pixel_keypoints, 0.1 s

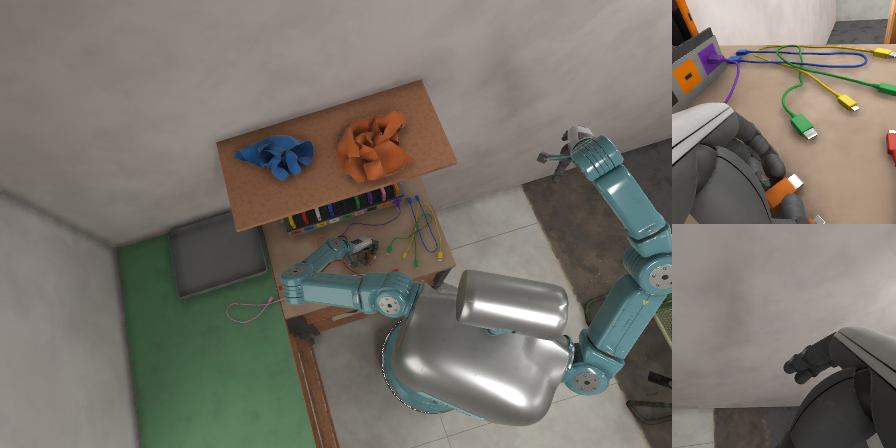R 547 -160 1065, 9 33 94, 39 -88 27, 96, tips 15 -12 123, 21 106 124, 4 106 125. L 141 128 1700, 45 59 67, -57 77 -29, 11, tips 18 -28 106, 17 -65 108, 6 -43 74. Base. Camera 1653, -9 -33 -94

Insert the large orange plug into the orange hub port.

R745361500 L522523502534552503536546501t500496500i501506500m500500500 B500500500
